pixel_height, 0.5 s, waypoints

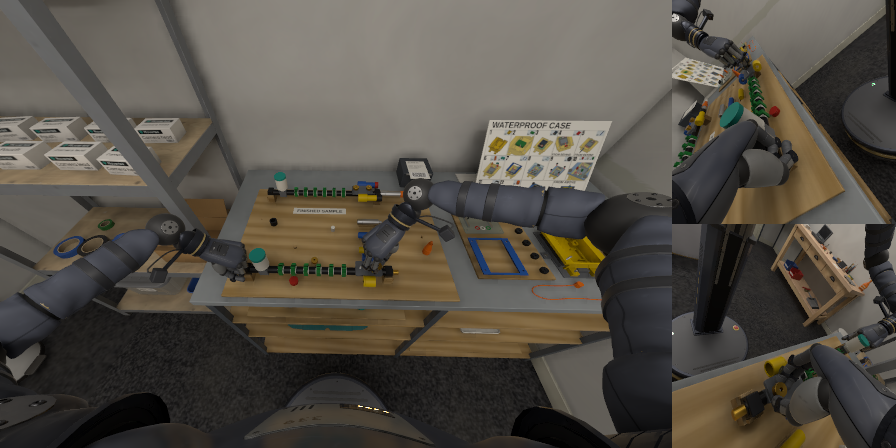R 117 545 311, 1 100 1, -81 1 -58, 13, tips 14 33 124, 23 62 125, 6 61 124, -10 41 58, -21 40 52. L -277 589 304, 2 100 2, -100 2 3, 0, tips 35 -65 102, 20 -42 64, 5 -40 64, -10 -37 59, -22 -37 55. Base. Head 2 50. Camera 630, 0 77 64, 100 0 0

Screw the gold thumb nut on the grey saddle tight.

R377264084500589502487t502511497i499495499m500497499r499501499l500502498 L240276030498500502500t500499500i500500500m500499502r500500500l501500500 B500500500 E501500
